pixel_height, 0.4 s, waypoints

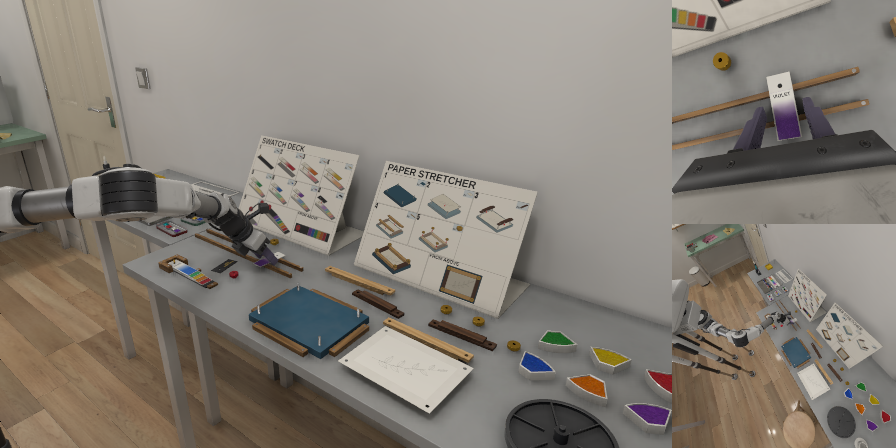R -215 654 1264, 38 82 42, 73 1 -68, 52. Base. Camera 680, -1 41 91, 100 3 0

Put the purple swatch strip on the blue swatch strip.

R265256026500501500472
